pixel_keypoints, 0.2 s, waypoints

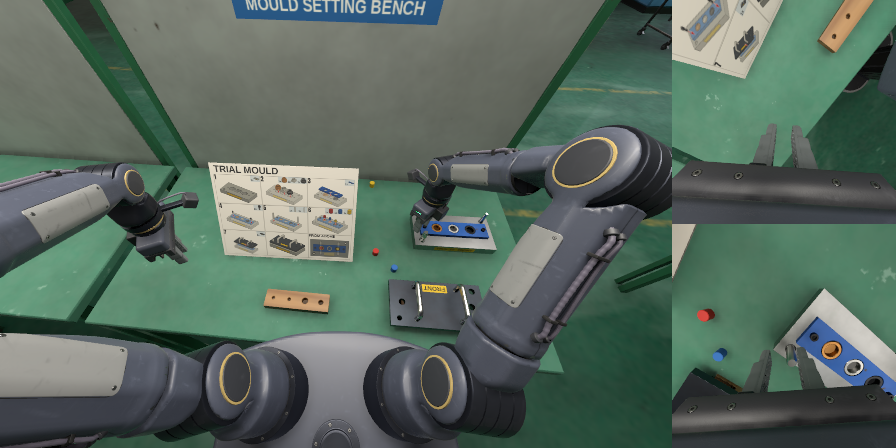R 265 3 770, 0 58 81, 78 -51 37, 32. L -360 69 576, 0 58 81, 38 75 -54, 18. Base. Head 0 54. Camera 731, 0 -58 -81

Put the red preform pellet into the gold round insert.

R559485510548529504554511514 L314498500346553500345533500 B500500501 E499499
